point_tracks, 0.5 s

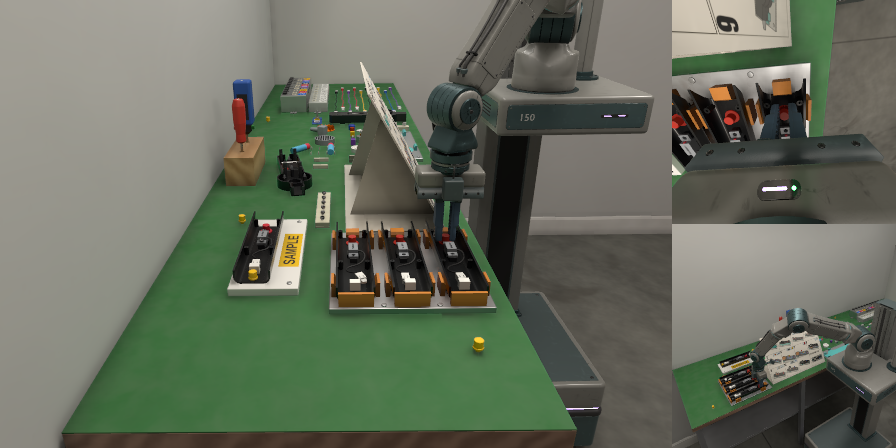R 194 16 979, 1 92 40, 100 -1 -1, 12. Base. Camera 446, -1 -91 -40
0: (449.0, 167.3, 0.931)
1: (435.1, 232.0, 0.979)
2: (453.2, 231.9, 0.978)
base: (0.000, 0.000, 0.000)

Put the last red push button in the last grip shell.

0: (448.8, 168.9, 0.932)
1: (434.9, 233.5, 0.980)
2: (453.1, 233.4, 0.979)
base: (0.000, 0.000, 0.001)
